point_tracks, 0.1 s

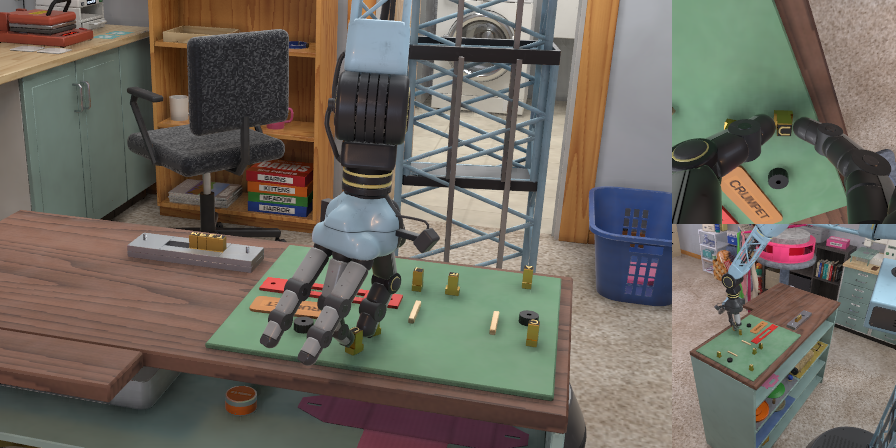R 26 128 1127, -6 95 31, -65 20 -74, 16, tips 0 -20 175, 30 125 157, 0 19 178, -30 124 157. Camera 1359, 3 -94 -35
0: (362.0, 234.4, 1.090)
1: (364.3, 320.5, 1.140)
2: (346.2, 328.5, 1.114)
3: (0.000, -0.020, 0.175)
4: (0.030, 0.125, 0.157)
5: (0.000, 0.019, 0.178)
6: (-0.030, 0.124, 0.157)

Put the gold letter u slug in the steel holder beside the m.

0: (361.0, 234.3, 1.091)
1: (361.5, 321.3, 1.138)
2: (347.0, 327.7, 1.116)
3: (0.000, -0.016, 0.175)
4: (0.030, 0.124, 0.157)
5: (0.000, 0.016, 0.178)
